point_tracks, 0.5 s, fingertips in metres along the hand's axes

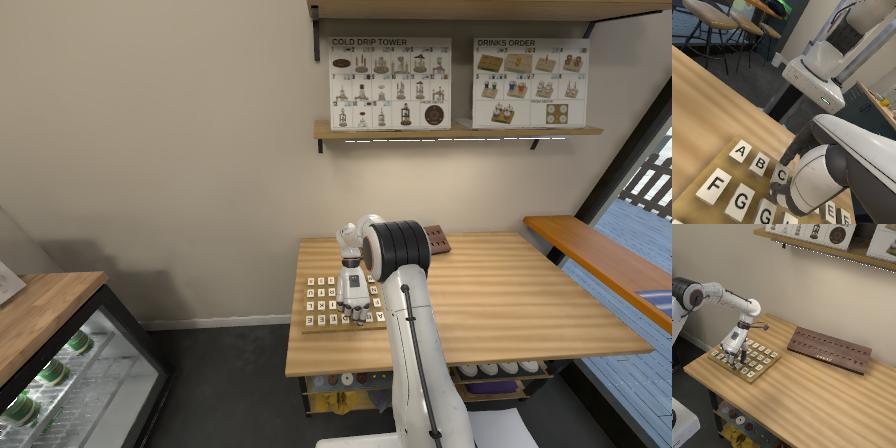R 81 334 850, 1 83 56, 7 56 -83, 16, tips 21 40 177, 21 94 178, 9 62 94, -14 58 84, -30 58 76. Base. Camera 805, 0 -83 -57
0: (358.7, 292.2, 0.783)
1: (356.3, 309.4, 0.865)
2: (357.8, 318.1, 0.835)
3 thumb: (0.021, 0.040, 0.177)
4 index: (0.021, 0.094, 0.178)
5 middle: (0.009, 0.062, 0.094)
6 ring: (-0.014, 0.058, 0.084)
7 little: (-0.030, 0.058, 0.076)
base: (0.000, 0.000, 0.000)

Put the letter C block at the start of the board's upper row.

0: (371.2, 280.2, 0.776)
1: (358.3, 298.6, 0.852)
2: (360.2, 303.7, 0.836)
3 thumb: (0.022, 0.053, 0.174)
4 index: (0.023, 0.081, 0.175)
5 middle: (0.009, 0.063, 0.089)
6 ring: (-0.015, 0.060, 0.080)
7 little: (-0.030, 0.059, 0.073)
